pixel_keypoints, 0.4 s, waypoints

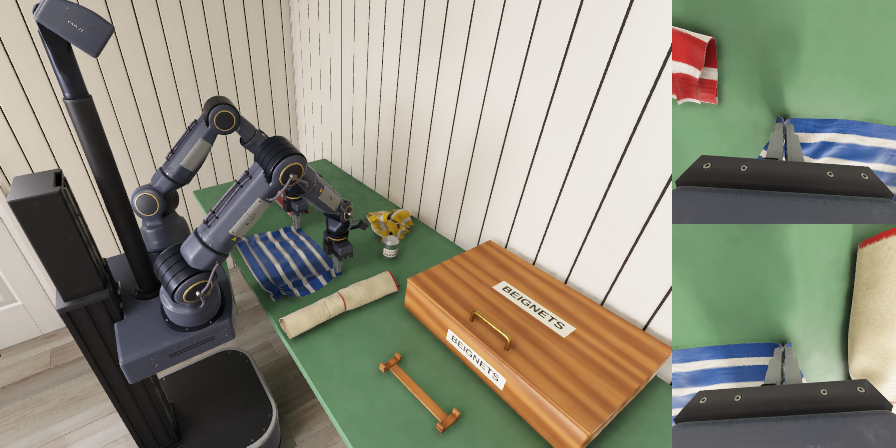R 6 142 1188, 0 83 55, 47 48 -74, 3. L -150 4 1403, 1 84 55, 56 45 -70, 3. Base. Camera 794, -1 -84 -55

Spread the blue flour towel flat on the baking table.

R498506484496548487500555482 L454447486459492483455486490 B500500500
